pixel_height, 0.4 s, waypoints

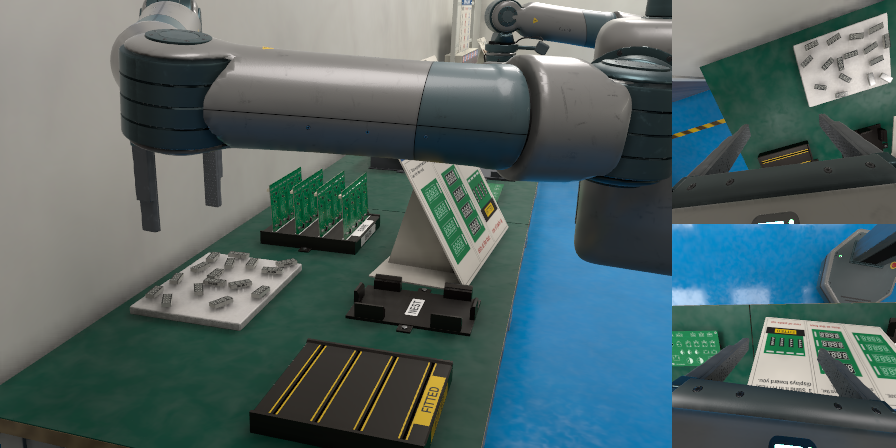R 355 286 1533, 0 100 0, -46 0 -89, 128. L -218 288 965, 0 100 0, 46 0 89, 128. Base. Camera 516, 0 30 95, 100 -1 0

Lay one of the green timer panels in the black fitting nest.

R496136232500500501500 L185207231500500501500 B487498500
